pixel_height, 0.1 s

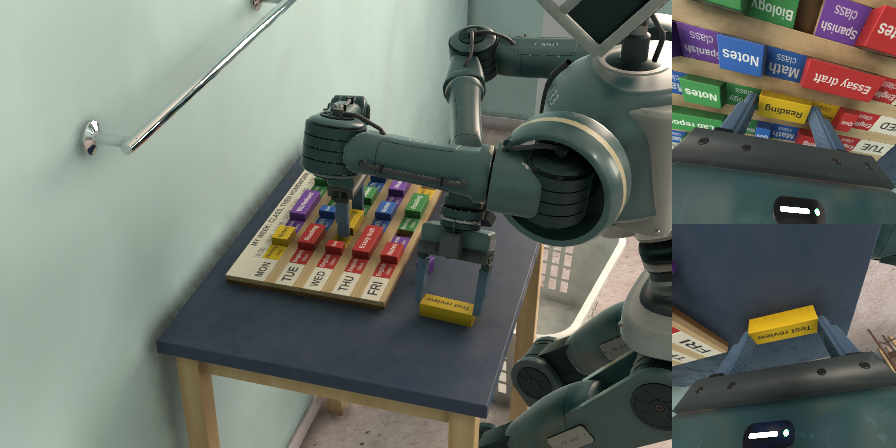R 148 955 1305, -16 91 -38, 91 -1 -41, 86. L -4 949 1559, -1 100 0, -33 0 -95, 72. Base. Camera 983, -2 52 85, 100 3 0

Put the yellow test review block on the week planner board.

R448288051500500500488 L350210049500500500500 B500500500
